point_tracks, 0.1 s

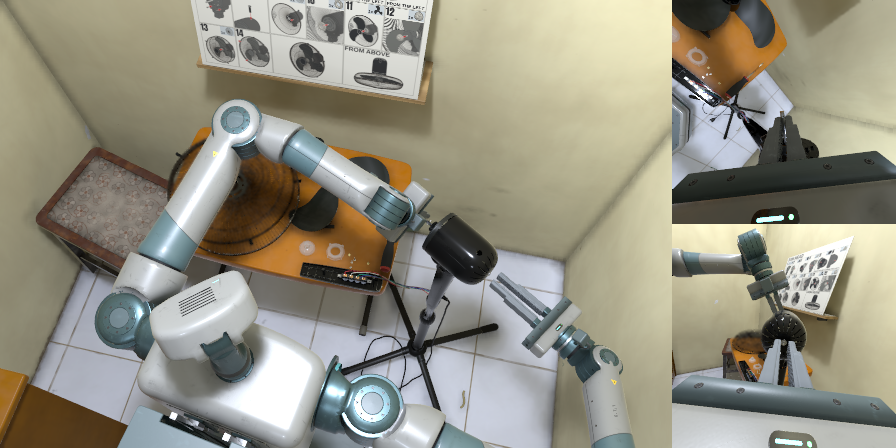R 356 128 1337, -69 -63 36, 73 -63 28, 13. L 199 -17 1420, 39 6 92, 60 -77 -21, 7. Base. Camera 2259, -3 -44 -90
0: (542.7, 319.5, 1.294)
1: (493.3, 286.5, 1.332)
2: (503.2, 276.6, 1.342)
10: (406.3, 212.0, 1.310)
11: (424.5, 211.2, 1.418)
12: (417.2, 220.3, 1.423)
base: (0.000, 0.000, 0.000)

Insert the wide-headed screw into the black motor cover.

0: (545.4, 322.0, 1.291)
1: (495.7, 289.0, 1.329)
2: (505.6, 279.0, 1.339)
10: (406.4, 212.0, 1.310)
11: (423.8, 212.4, 1.418)
12: (418.3, 219.2, 1.422)
